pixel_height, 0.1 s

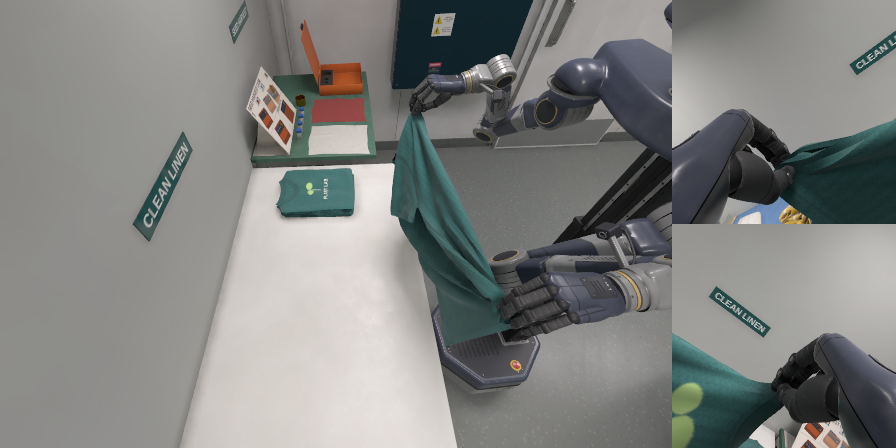R 213 497 809, -64 77 -6, -76 -64 -7, 0, tips 15 53 119, 22 55 125, 3 56 125, -13 51 122, -28 53 110. L 267 497 206, -64 76 -6, 76 65 7, 0, tips 15 -44 122, 18 -60 126, 4 -59 126, -13 -52 122, -28 -54 109. Base. Camera 1030, -4 78 62, 100 5 0

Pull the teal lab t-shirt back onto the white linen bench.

R416111533500500500500t504514491i498485493m501492496r500500500l500500500 L509308533500500500499t504477488i501520492m500508496r500499500l500500500 B474542485
